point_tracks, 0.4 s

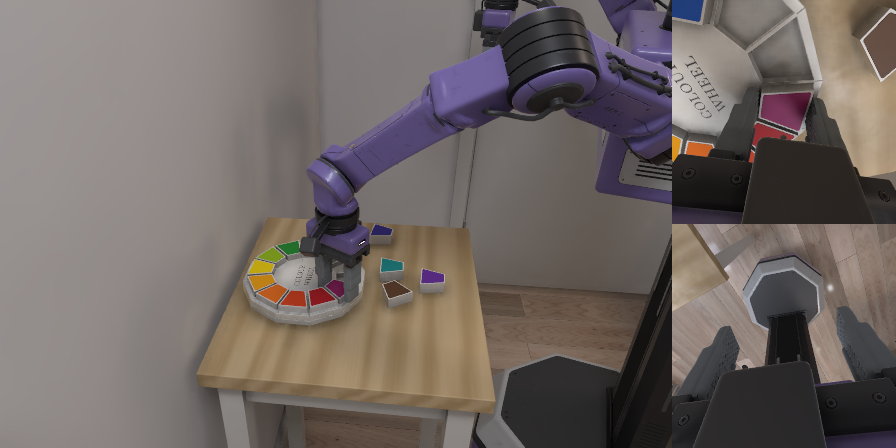R 318 -313 1108, 1 85 52, 40 -48 78, 94. L 3 106 920, 1 86 52, 79 31 -53, 46. Camera 606, -1 -85 -52
0: (499.5, 7.8, 1.045)
1: (485.7, 77.5, 1.063)
2: (495.4, 63.0, 1.152)
10: (336.4, 224.9, 0.858)
11: (352.7, 292.7, 0.902)
12: (321.9, 278.1, 0.938)

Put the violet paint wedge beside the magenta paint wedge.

10: (336.9, 217.8, 0.851)
11: (356.2, 287.7, 0.892)
12: (319.8, 270.8, 0.934)
